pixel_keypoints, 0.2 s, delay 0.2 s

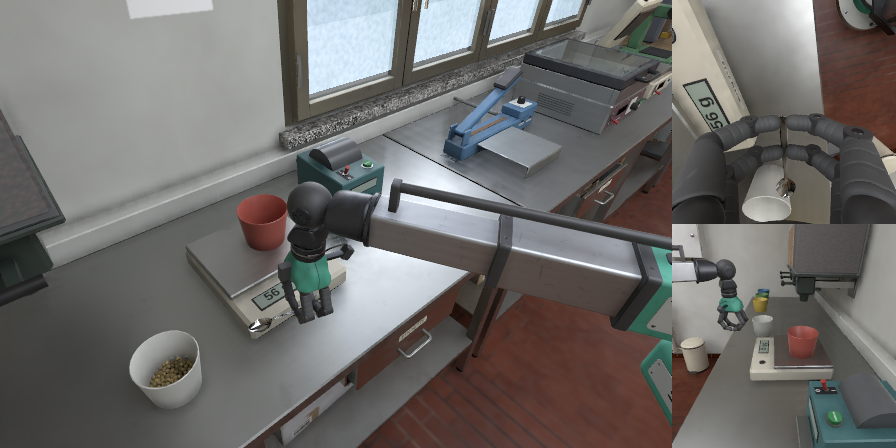R -60 165 792, -8 79 61, 48 57 -67, 4, tips 18 -10 130, 18 10 130, -18 9 131, -18 -9 131. Camera 1618, 2 -77 -63

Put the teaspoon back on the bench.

R472586543467644535471653541t500504499i500489493m500492496r500512491
